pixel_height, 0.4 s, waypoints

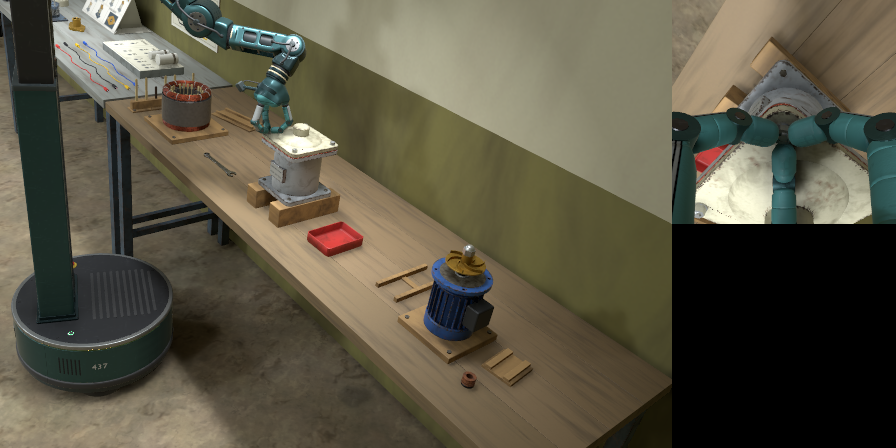R -90 761 1756, 0 100 0, 65 0 76, 10, tips 0 -14 136, 11 6 136, -12 7 136. Base. Camera 986, 7 51 86, 99 -13 0

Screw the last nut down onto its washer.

R267131226499397499507t500497500i503501500m497502500 B500500500
